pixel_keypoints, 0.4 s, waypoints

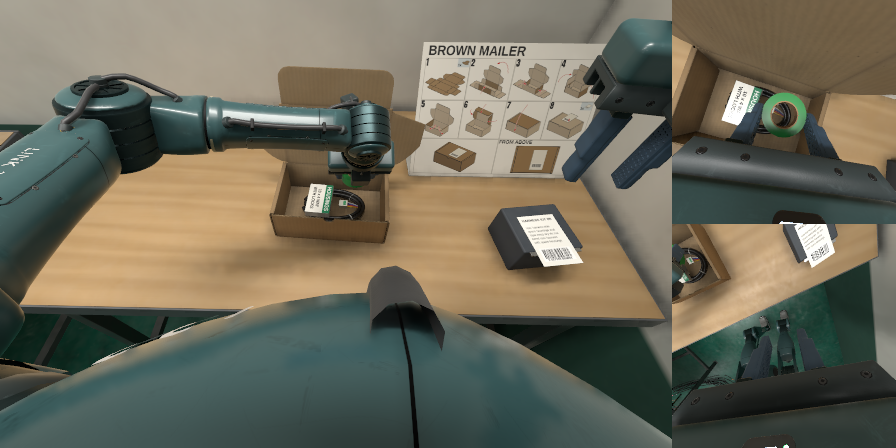R 259 -53 301, 0 59 81, 98 17 -13, 36. L 41 -105 630, -1 10 99, 100 -1 1, 56. Base. Head 9 54. Camera 579, 0 -59 -81

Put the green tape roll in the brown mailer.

R873220500 L523408533534433526502433527 B500500500
